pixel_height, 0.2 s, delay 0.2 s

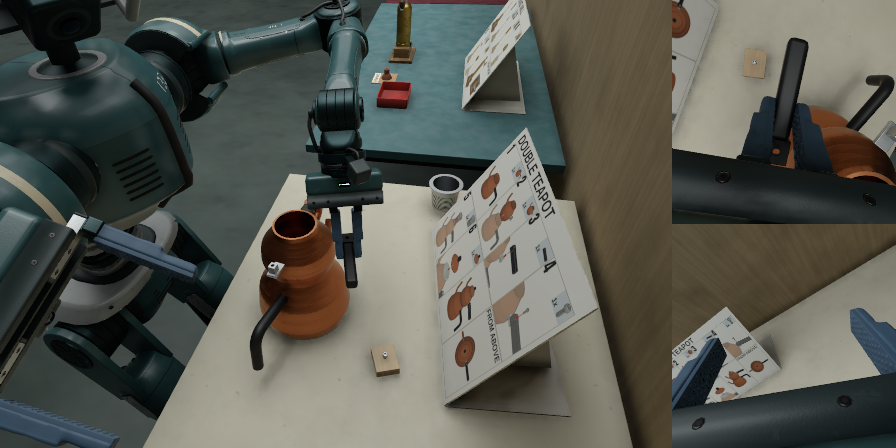R -150 266 181, 90 40 -17, -32 34 -89, 110. L -7 494 502, 3 90 -44, -100 0 -5, 17. Base. Camera 706, -4 66 75, 100 5 0

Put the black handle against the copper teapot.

R141347440 L329252226500542500483 B500500500
